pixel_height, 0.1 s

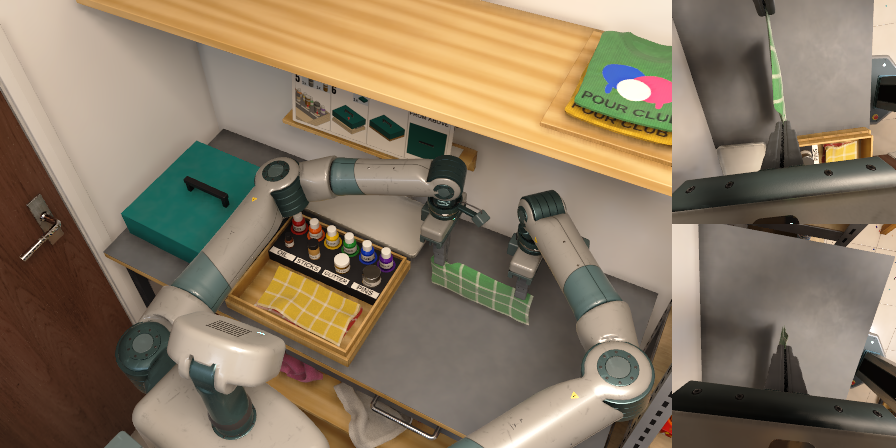R 311 1230 818, 0 100 0, -50 0 -86, 2. L 150 1230 915, 1 100 0, -51 1 -86, 2. Base. Camera 1404, -5 77 64, 100 7 0

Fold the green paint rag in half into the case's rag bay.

R512301180500501500498 L430266180499500501498 B500500500
